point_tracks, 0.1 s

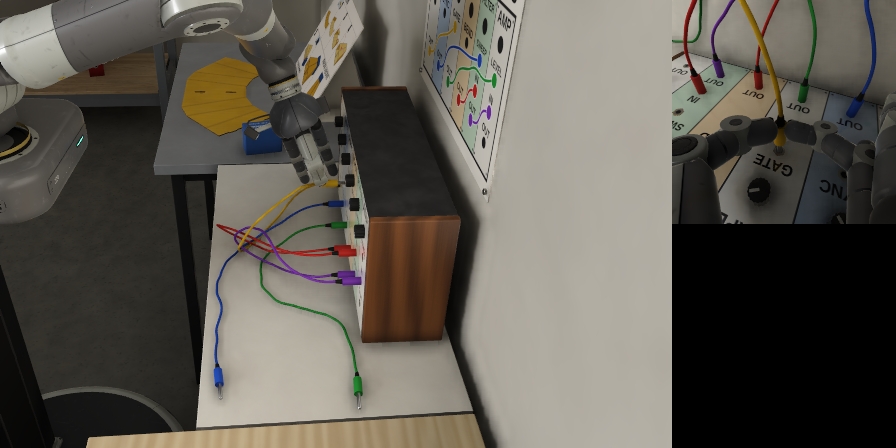R -29 -83 1333, 35 90 27, -9 -25 96, 5, tips 0 -18 159, 30 105 172, 0 11 161, -30 95 176. Camera 835, 3 -82 -57
0: (297.6, 122.6, 1.301)
1: (320.6, 181.5, 1.321)
2: (319.6, 179.0, 1.345)
3: (0.000, -0.018, 0.159)
4: (0.030, 0.105, 0.172)
5: (0.000, 0.011, 0.161)
6: (-0.030, 0.095, 0.176)

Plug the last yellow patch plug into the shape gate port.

0: (302.6, 122.6, 1.301)
1: (325.2, 181.4, 1.324)
2: (324.3, 179.4, 1.343)
3: (0.000, -0.003, 0.149)
4: (0.030, 0.109, 0.170)
5: (0.000, -0.013, 0.145)
